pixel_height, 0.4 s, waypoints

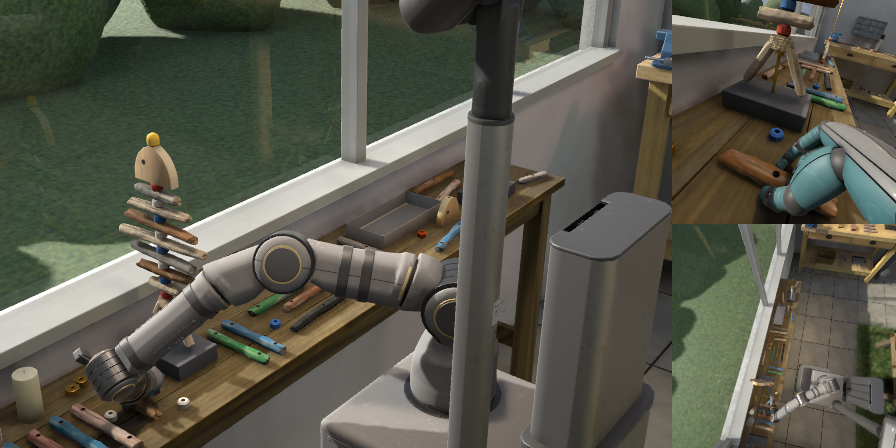R -345 944 1316, -38 85 36, 68 0 73, 13, tips 13 21 104, 13 56 106, 6 36 62. Base. Camera 957, 0 42 91, 100 0 0

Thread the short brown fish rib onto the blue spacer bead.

R135398013500500500487t500505499i500492498m500500499 B500500500
